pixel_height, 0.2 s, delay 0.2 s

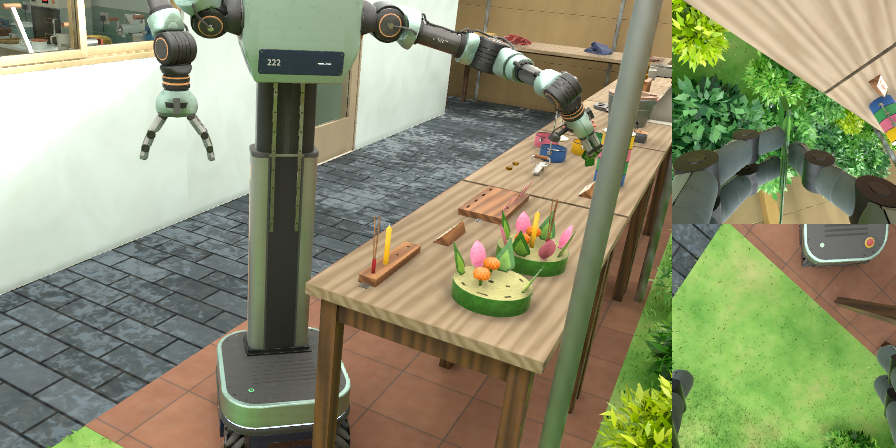R -333 441 1483, 0 100 0, 98 0 22, 126, tips 0 -75 146, 12 74 147, -12 74 147. L 724 446 1778, 59 71 38, -24 -30 92, 0, tips 0 10 145, 12 -7 146, -12 -7 146. Base. Camera 763, 2 37 93, 100 -6 0

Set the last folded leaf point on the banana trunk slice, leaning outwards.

R177152323500500500500 L590148318500500500500t500496498i500504498m500503499 B515462365
